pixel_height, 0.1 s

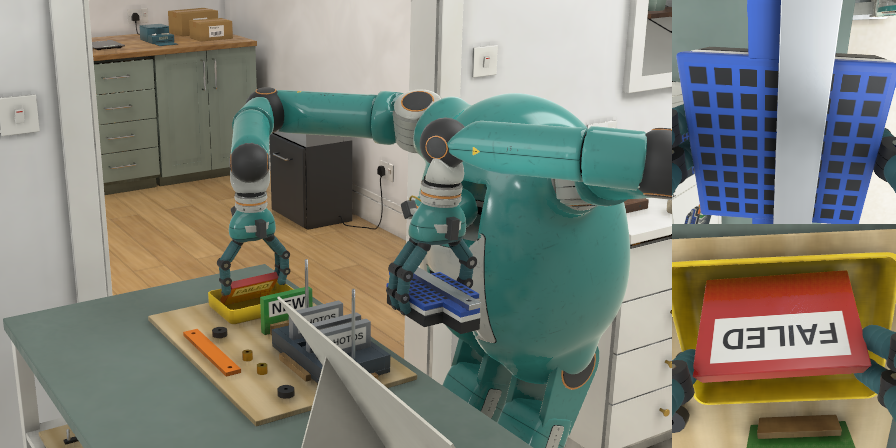R -159 731 1804, 1 100 1, 86 -1 52, 95, tips 0 -59 146, 12 54 146, -12 52 147. L 140 596 1408, -6 100 -2, 87 6 50, 95, tips 0 58 146, 12 -54 147, -12 -54 147. Base. Camera 797, 0 32 95, 100 0 0

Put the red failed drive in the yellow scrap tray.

R256288055500500500485t500507501i500494501m500495500 L431294203500500500485t500487501i500509500m500510501
